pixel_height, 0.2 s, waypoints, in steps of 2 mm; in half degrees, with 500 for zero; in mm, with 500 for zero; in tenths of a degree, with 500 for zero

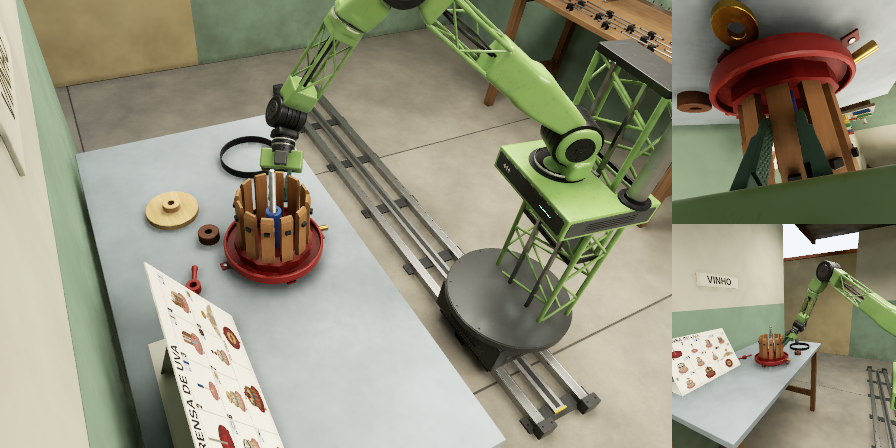R -94 917 1008, -4 61 -79, 100 0 -5, 29. Base. Camera 1819, 5 70 71, 100 -7 0

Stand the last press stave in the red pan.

R277202448500502500486
